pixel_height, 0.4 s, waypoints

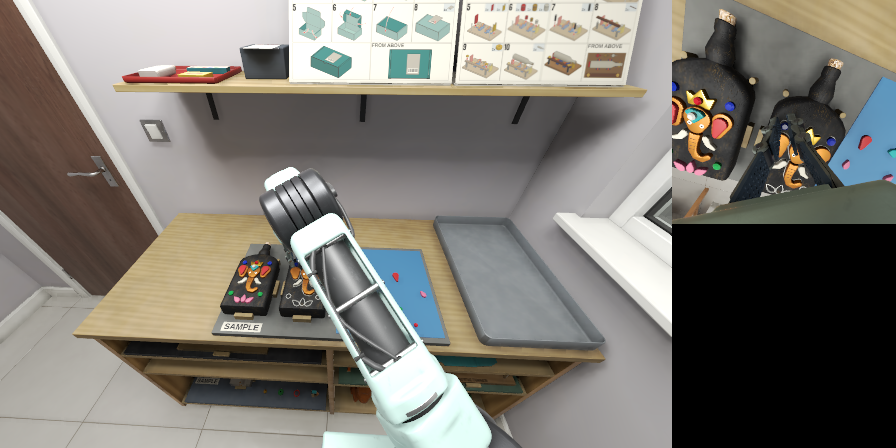R -141 641 579, -1 100 -1, 84 1 55, 14. Base. Camera 734, 0 64 77, 100 0 0

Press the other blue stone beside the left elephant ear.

R294259092500500500515
